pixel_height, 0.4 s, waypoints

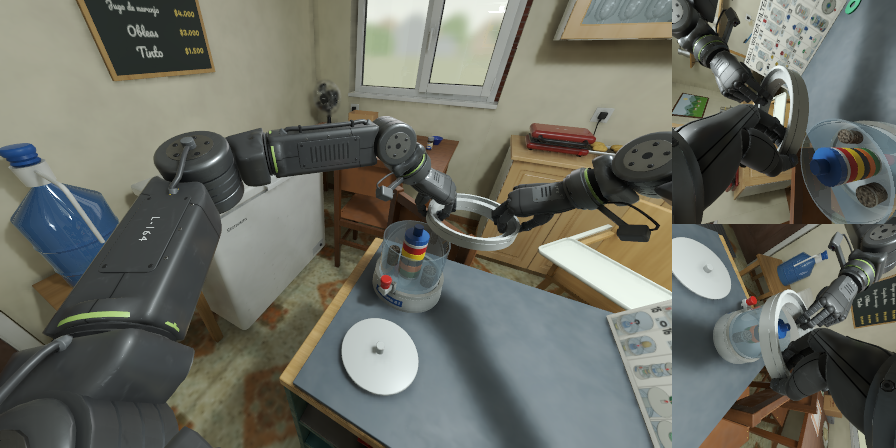R 344 291 394, 14 91 40, -94 0 34, 13, tips 12 27 104, 20 52 106, 5 52 105, -8 34 48, -18 34 44. L 203 292 444, 15 91 39, -94 1 34, 13, tips 13 -27 104, 20 -52 106, 5 -52 105, -8 -34 48, -18 -34 44. Base. Head 30 35. Camera 556, 0 58 81, 100 0 0

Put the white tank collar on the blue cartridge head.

R465218257500503500487t501513496i499491497m499493497r500500500l500500500 L394205256500503500487t501487495i499509497m500506498r500500500l500500500 B500500500 E500500
